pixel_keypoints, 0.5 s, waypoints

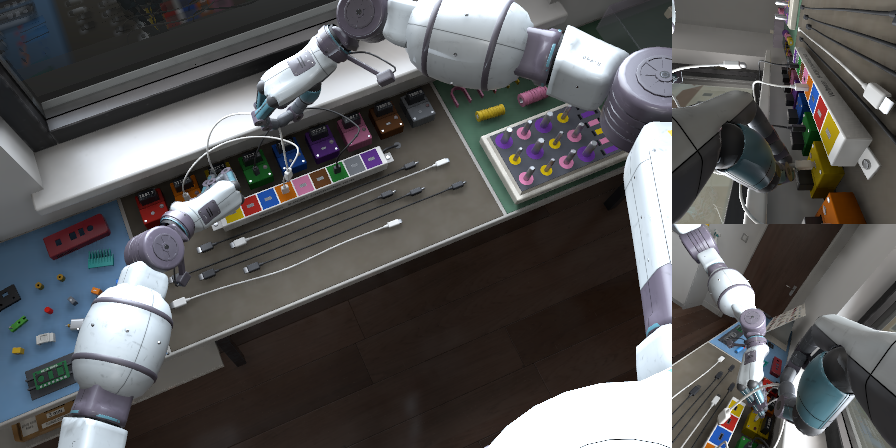R -107 -178 1164, -31 48 82, -84 26 -47, 0, tips 24 50 134, 28 65 136, 9 56 79. L -243 -92 1349, -16 -51 85, -92 39 7, 0, tips 21 -47 154, 25 -66 156, 9 -55 79. Base. Camera 1299, 0 -37 -93

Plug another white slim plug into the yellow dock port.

R457283501t501511494i502489494m500500500 L383481515378442514387436514t502491497i502510497m500500500 B500500500
